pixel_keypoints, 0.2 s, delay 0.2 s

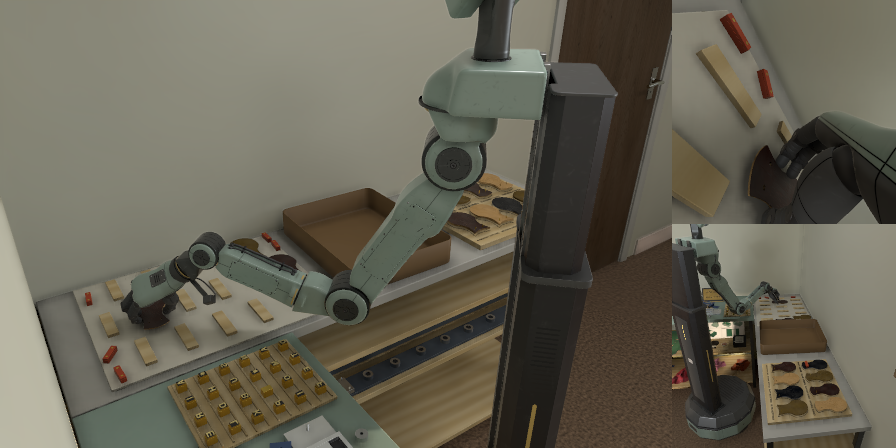R -460 221 1456, -26 56 79, -91 13 -40, 50, tips 19 21 149, 31 91 150, 8 88 150, -13 49 76. Base. Camera 879, -2 -89 -45

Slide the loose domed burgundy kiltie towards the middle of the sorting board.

R317598501333627502301636500t500497500i500503500m500502500r500499500 B500500500
